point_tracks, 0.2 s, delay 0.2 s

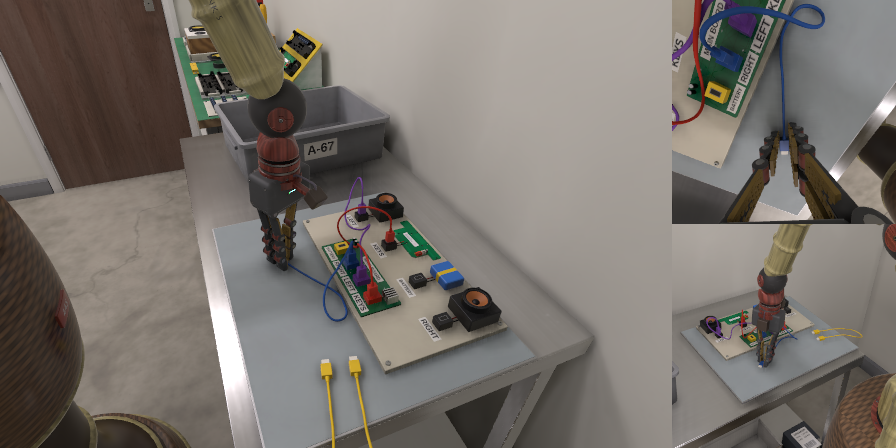R -98 54 732, -6 78 62, -64 45 -63, 14. Camera 507, 0 -81 -59
0: (279.6, 199.0, 0.657)
1: (288.0, 247.9, 0.743)
2: (274.6, 257.2, 0.721)

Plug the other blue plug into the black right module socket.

0: (283.8, 178.4, 0.627)
1: (290.3, 233.8, 0.708)
2: (282.1, 239.2, 0.695)
